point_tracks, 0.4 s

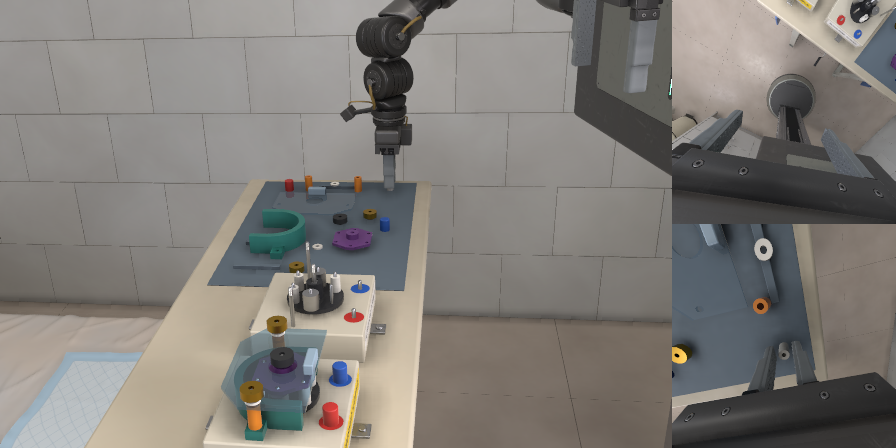R 109 -91 1618, 4 91 42, 14 -42 90, 23. L 292 -170 862, 4 91 42, -18 -41 90, 110. Base. Camera 623, -4 -91 -42
0: (387.9, 121.3, 1.567)
1: (387.8, 182.2, 1.599)
2: (389.4, 174.2, 1.638)
10: (617.5, -51.1, 0.812)
11: (578.9, 52.8, 0.920)
12: (636.9, 80.6, 0.804)
base: (0.000, 0.000, 0.000)

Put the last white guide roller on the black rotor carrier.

0: (388.0, 121.4, 1.568)
1: (388.2, 180.2, 1.609)
2: (389.0, 176.4, 1.627)
10: (617.5, -50.9, 0.812)
11: (578.9, 53.0, 0.920)
12: (636.9, 80.8, 0.804)
